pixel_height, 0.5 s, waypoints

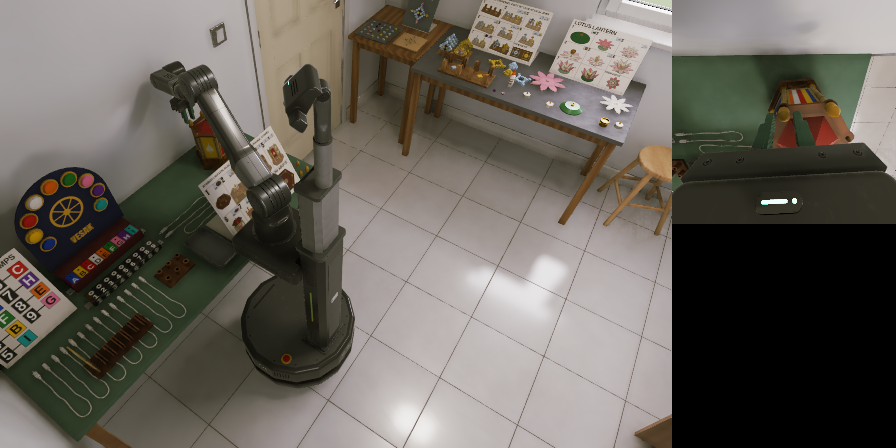R -626 1237 1570, 0 100 0, 49 0 87, 26. Base. Camera 1469, 1 78 62, 100 -1 0

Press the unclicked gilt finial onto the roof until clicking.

R188116243501500500474 B500500500
